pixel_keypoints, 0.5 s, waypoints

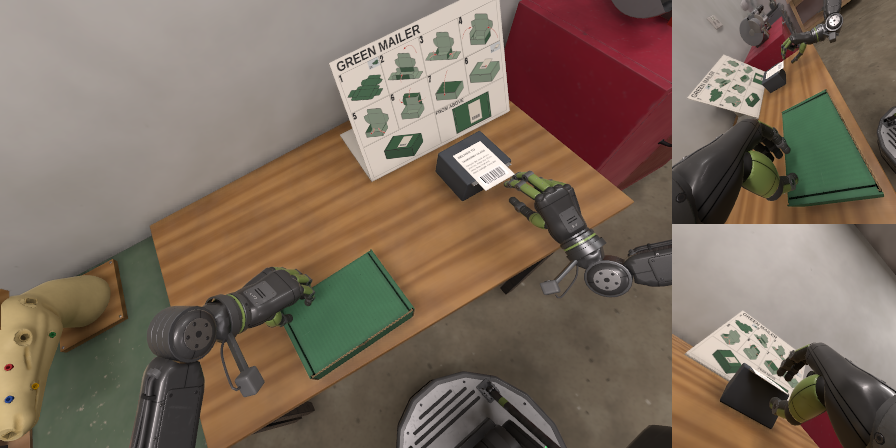R 375 -66 700, -33 -45 83, -36 -75 -55, 32, tips 15 24 124, 23 70 125, 6 71 125, -10 40 66, -22 39 59. L -72 153 605, 21 42 88, -68 71 -18, 30, tips 15 -24 124, 21 -69 125, 4 -69 125, -13 -70 122, -27 -72 109. Base. Camera 729, -17 -45 -88

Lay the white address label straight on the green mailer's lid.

R723488510674464506673439512t500500501i500500500m500500500r500500500l500500500 L435601500449641499470608501t500499500i500500500m500500500r500500500l500500500 B500500500
